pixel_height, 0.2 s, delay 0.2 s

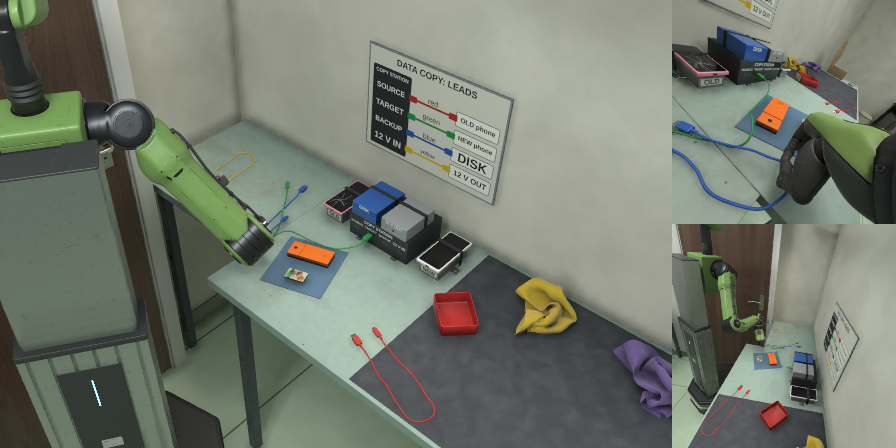R -194 1277 1406, 12 98 14, 91 -5 -41, 0, tips 17 41 105, 19 49 107, 7 45 63, -10 43 55. Base. Camera 1305, 1 65 76, 100 -1 0

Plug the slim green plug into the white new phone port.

R252264004494500505500t503516490i504485488m500501499r500501499 B500500500
